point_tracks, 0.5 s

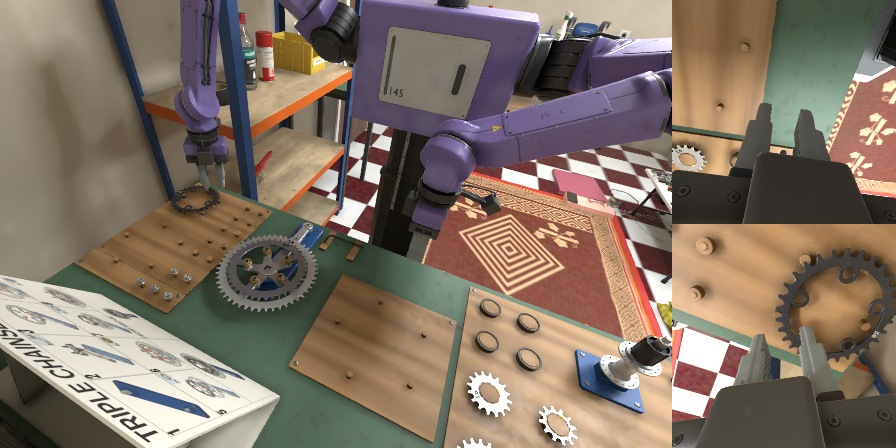R -326 -111 832, -7 75 65, -98 7 -19, 30. L 159 48 605, -8 75 65, 42 -57 71, 24. Base. Camera 546, 8 -75 -65
0: (204.0, 139.8, 0.753)
1: (222.8, 181.0, 0.837)
2: (203.2, 181.8, 0.827)
10: (434.5, 198.0, 0.527)
11: (419.1, 240.6, 0.621)
12: (413.7, 254.8, 0.590)
base: (0.000, 0.000, 0.000)

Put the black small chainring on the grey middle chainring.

0: (206.6, 152.0, 0.773)
1: (224.3, 191.2, 0.856)
2: (205.2, 192.0, 0.847)
10: (434.4, 198.1, 0.527)
11: (419.0, 240.7, 0.621)
12: (413.7, 254.9, 0.590)
